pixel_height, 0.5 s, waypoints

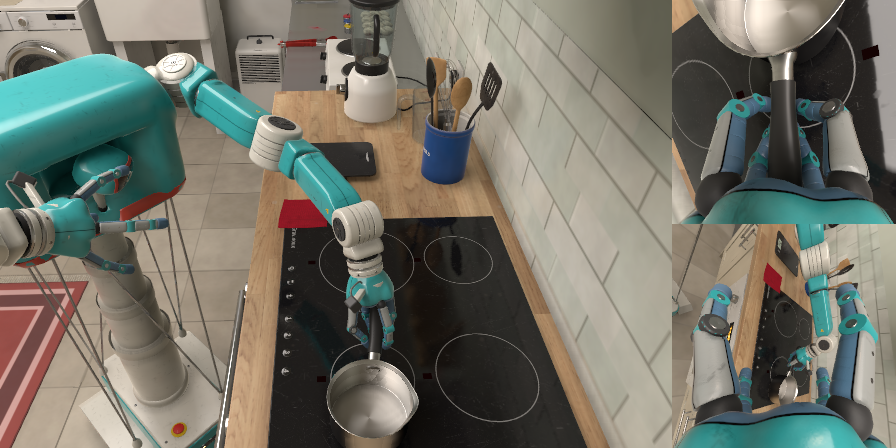R -315 481 576, 46 49 74, 89 -25 -39, 126, tips 0 -73 123, 72 0 123, 0 72 123, -72 0 123. L 69 749 566, 18 89 -43, -89 -4 -45, 15, tips 0 21 123, 23 0 124, 0 -7 125, -7 0 125. Camera 801, -1 65 76, 100 1 0

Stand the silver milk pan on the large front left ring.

R123220321500500500500 L379325086500500500485t500477488i466500480m500531473r532500473
